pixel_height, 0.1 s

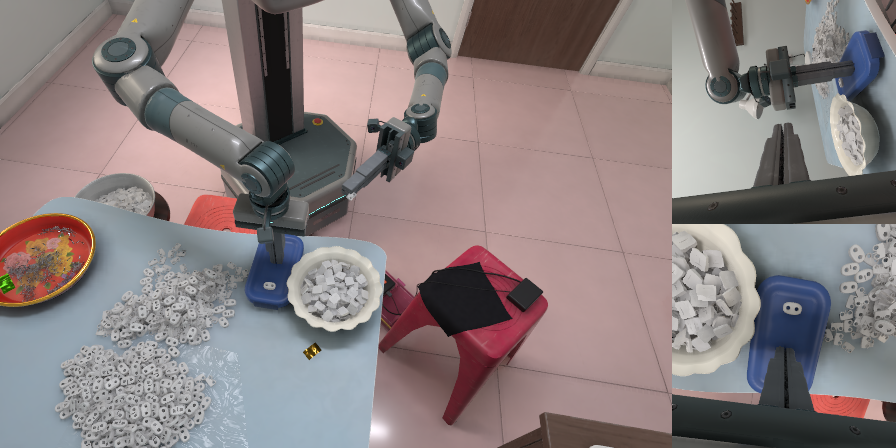R -87 740 468, 0 100 0, -99 0 13, 1. L 56 595 535, -63 0 -78, 0 100 0, 2. Camera 775, 4 80 60, 100 -5 0

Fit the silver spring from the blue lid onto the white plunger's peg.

R276249057500500500499 L349188180500500500498
